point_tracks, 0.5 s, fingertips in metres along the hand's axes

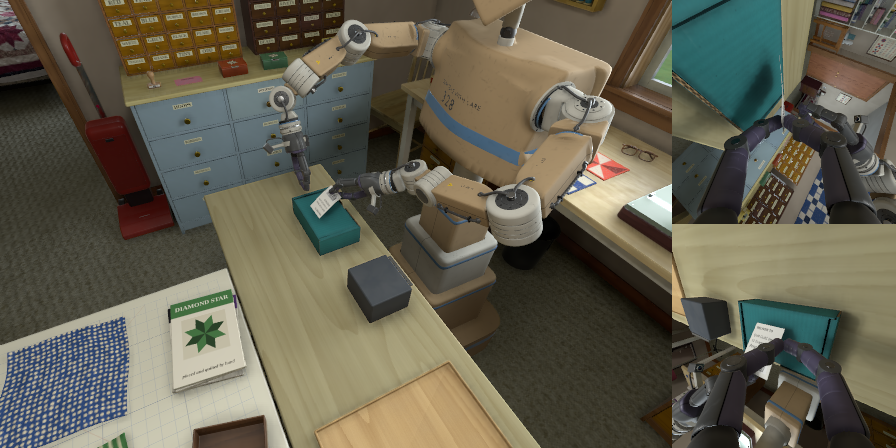R -87 -109 1043, 22 93 29, -40 -18 90, 0, tips 0 -7 146, 0 6 147. L -2 -88 1029, -85 11 51, -51 -40 -76, 0, tips 0 6 146, 0 -7 146. Base. Camera 781, 0 -71 -70
0: (293.3, 141.9, 1.008)
1: (305.3, 184.5, 1.034)
2: (303.1, 183.9, 1.052)
3 thumb: (0.000, -0.007, 0.146)
4 index: (0.000, 0.006, 0.147)
10: (373.1, 184.2, 0.968)
11: (332.3, 189.7, 1.022)
12: (335.9, 193.0, 1.037)
13 thumb: (0.000, 0.006, 0.146)
14 index: (0.000, -0.007, 0.146)
base: (0.000, 0.000, 0.000)

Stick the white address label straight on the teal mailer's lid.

0: (302.2, 155.0, 0.992)
1: (314.3, 198.0, 1.018)
2: (311.8, 197.1, 1.036)
3 thumb: (0.000, -0.004, 0.145)
4 index: (0.000, 0.000, 0.145)
10: (370.6, 190.8, 0.983)
11: (330.4, 195.9, 1.037)
12: (334.0, 199.1, 1.052)
13 thumb: (0.000, 0.002, 0.144)
14 index: (0.000, -0.001, 0.144)
